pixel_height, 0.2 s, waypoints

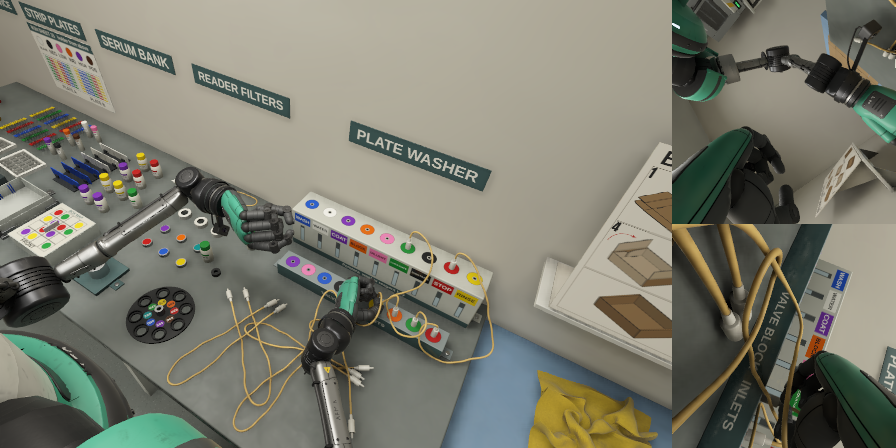R 141 686 468, 88 32 35, -36 -3 93, 0, tips 16 40 107, 18 54 110, 7 45 62, -10 44 55, -22 42 51. L -39 474 467, 99 -10 4, -4 0 100, 6, tips 17 -32 106, 18 -62 108, 6 -44 74, -10 -40 66, -21 -39 59. Base. Camera 754, 5 70 71, 100 -7 0

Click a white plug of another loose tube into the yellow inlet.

R379297063498500501500t505518487i505480485m500500500r500500500l501500500 L297224279499500500499t500500500i500500500m500500499r500500500l500500500 B500500500
